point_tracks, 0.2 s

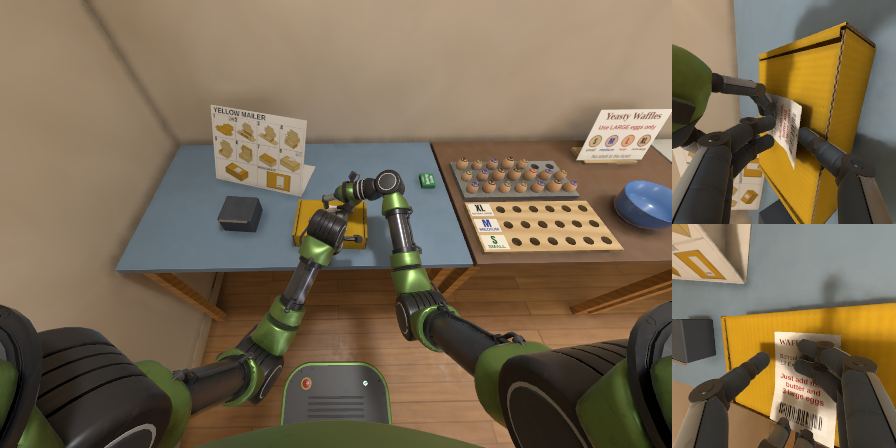R -8 -56 860, -44 31 84, 89 25 38, 27, tips 0 -24 146, 12 23 147, -12 18 145. L 3 4 809, 12 -32 94, -6 94 33, 23, tips 0 23 146, 12 -17 146, -12 -17 146. Base. Camera 1592, 0 -57 -82
0: (349.4, 192.8, 0.759)
1: (326.4, 205.0, 0.851)
2: (338.6, 208.7, 0.869)
3: (0.000, -0.024, 0.146)
4: (0.012, 0.023, 0.147)
5: (-0.012, 0.018, 0.145)
10: (330.9, 238.3, 0.697)
11: (335.5, 230.4, 0.816)
12: (336.3, 218.1, 0.802)
13: (0.000, 0.023, 0.146)
14: (0.012, -0.017, 0.146)
15: (-0.012, -0.017, 0.146)
base: (0.000, 0.000, 0.000)

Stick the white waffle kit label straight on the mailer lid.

0: (348.9, 196.8, 0.772)
1: (323.0, 207.5, 0.859)
2: (341.1, 212.9, 0.886)
3: (0.000, -0.023, 0.145)
4: (0.012, 0.031, 0.149)
5: (-0.012, 0.057, 0.149)
10: (330.5, 244.7, 0.682)
11: (335.3, 235.6, 0.802)
12: (336.1, 224.0, 0.789)
13: (0.000, 0.019, 0.146)
15: (-0.012, -0.018, 0.146)
